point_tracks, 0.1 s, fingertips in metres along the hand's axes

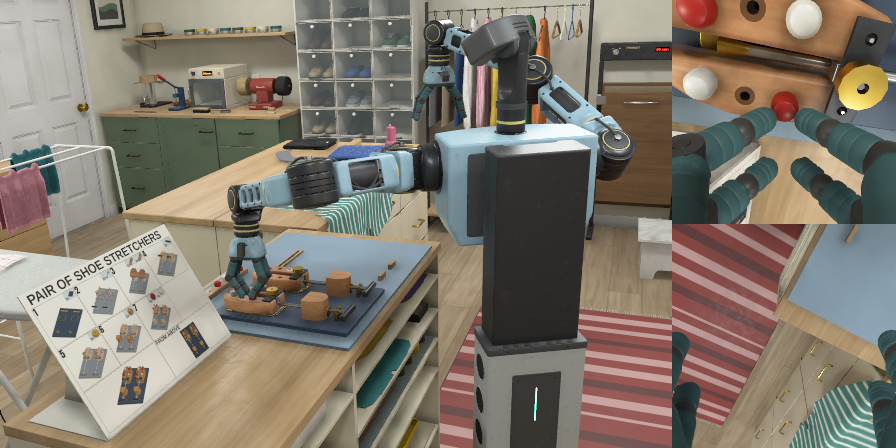R 288 -308 1901, 4 95 32, -100 7 -7, 112, tips 19 -66 131, 19 66 131, -19 66 131, -19 -66 131. L -206 158 1609, 2 98 18, 97 2 -23, 10, tips 18 14 131, 19 -12 131, -19 -12 130, -19 12 130. Base. Camera 1605, -5 -95 -31
0: (438.1, 69.1, 1.863)
1: (460.9, 111.5, 1.906)
2: (414.5, 114.1, 1.896)
3 thumb: (0.019, -0.066, 0.131)
4 index: (0.019, 0.066, 0.131)
5 middle: (-0.019, 0.066, 0.131)
6 ring: (-0.019, -0.066, 0.131)
10: (246.0, 239.9, 1.587)
11: (254.1, 289.8, 1.605)
12: (242.1, 289.2, 1.612)
13 thumb: (0.018, 0.014, 0.131)
14 index: (0.019, -0.012, 0.131)
15 middle: (-0.019, -0.012, 0.130)
16 ring: (-0.019, 0.012, 0.130)
base: (0.000, 0.000, 0.000)

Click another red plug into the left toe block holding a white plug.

0: (438.1, 69.1, 1.863)
1: (460.9, 111.5, 1.906)
2: (414.6, 114.1, 1.896)
10: (245.9, 239.8, 1.588)
11: (253.6, 289.7, 1.606)
12: (242.5, 289.2, 1.612)
13 thumb: (0.018, 0.011, 0.132)
14 index: (0.019, -0.011, 0.132)
15 middle: (-0.019, -0.011, 0.131)
16 ring: (-0.019, 0.011, 0.131)
